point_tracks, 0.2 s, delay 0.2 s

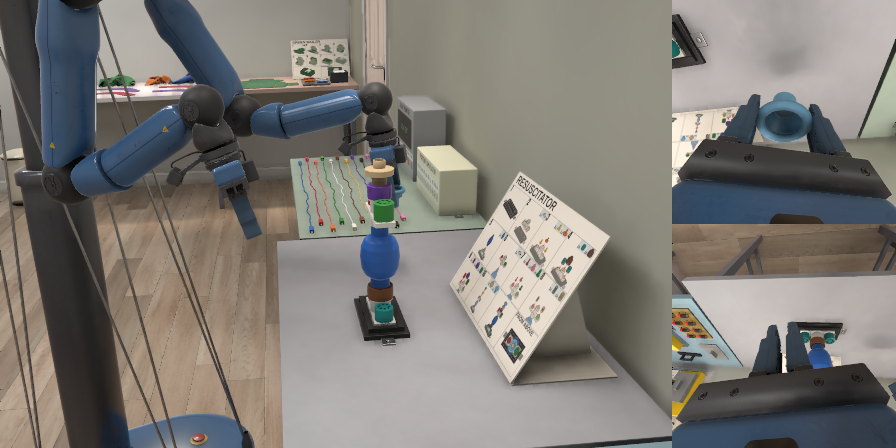R -146 10 1178, 35 91 21, -18 -15 97, 12. L 129 -62 1542, 19 94 28, 24 -33 91, 60. Base. Camera 623, -3 -94 -33
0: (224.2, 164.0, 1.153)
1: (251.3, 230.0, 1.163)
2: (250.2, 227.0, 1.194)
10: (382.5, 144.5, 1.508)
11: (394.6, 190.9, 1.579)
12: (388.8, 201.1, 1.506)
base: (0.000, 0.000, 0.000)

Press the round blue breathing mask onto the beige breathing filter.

0: (224.3, 164.0, 1.153)
1: (251.5, 230.0, 1.163)
2: (250.3, 227.0, 1.194)
10: (379.4, 121.8, 1.420)
11: (393.1, 173.0, 1.483)
12: (384.5, 181.4, 1.421)
